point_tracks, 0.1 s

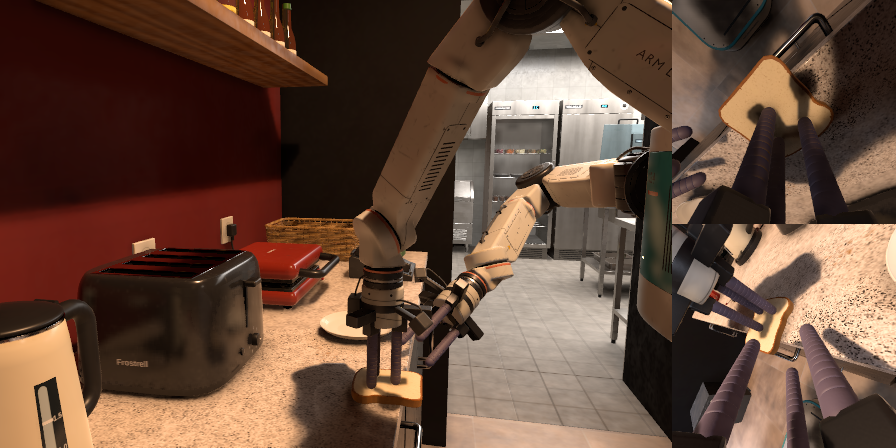R 151 222 890, -68 55 -49, -64 -13 76, 56. L 74 252 803, -1 99 14, -66 10 -74, 32. Camera 382, 0 -99 -14
0: (454.0, 303.2, 0.948)
1: (433.7, 351.1, 0.861)
2: (401.8, 338.1, 0.918)
10: (381.3, 305.3, 0.786)
11: (370.0, 380.9, 0.783)
12: (388.8, 370.5, 0.822)

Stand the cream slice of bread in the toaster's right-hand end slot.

0: (457.4, 308.4, 0.943)
1: (435.7, 355.4, 0.856)
2: (403.4, 340.2, 0.912)
10: (384.8, 299.8, 0.782)
11: (374.2, 375.9, 0.779)
12: (392.7, 365.3, 0.818)
